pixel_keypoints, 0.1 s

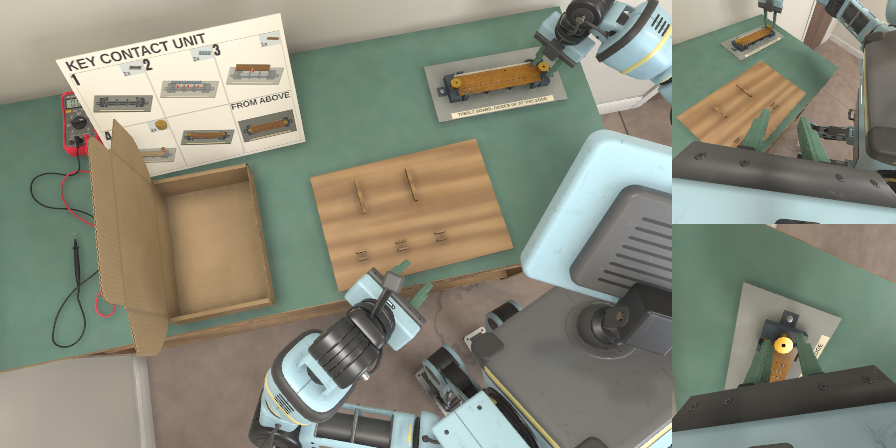R 490 -372 1129, -1 25 97, 69 70 -17, 32. L 127 89 785, 56 -38 73, 69 70 -17, 40. Base. Camera 1049, 1 -24 -97

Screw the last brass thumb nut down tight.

R730214499696258497717267502 L539637500
